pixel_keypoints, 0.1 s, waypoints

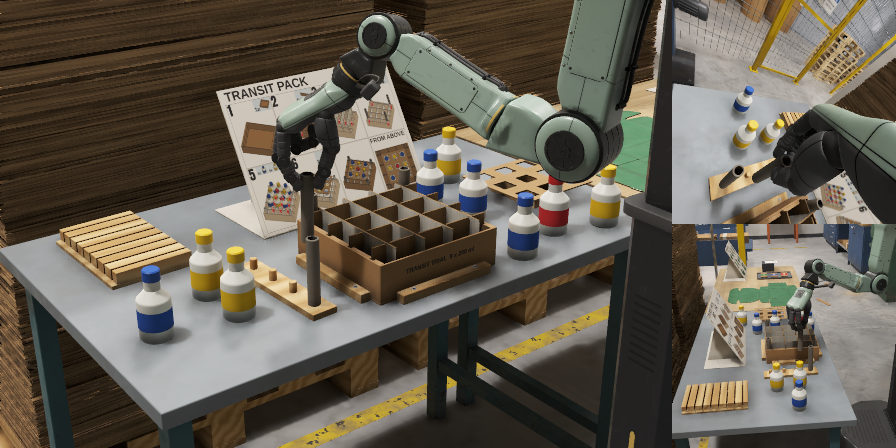R -47 -73 1602, 1 92 40, -99 -5 13, 12, tips 20 38 148, 31 70 150, 8 70 150, -13 51 68. Base. Camera 780, -2 -92 -39

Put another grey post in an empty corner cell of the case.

R479307496487415496474415494t501515496i498492497m500493497r499501499 B500500500
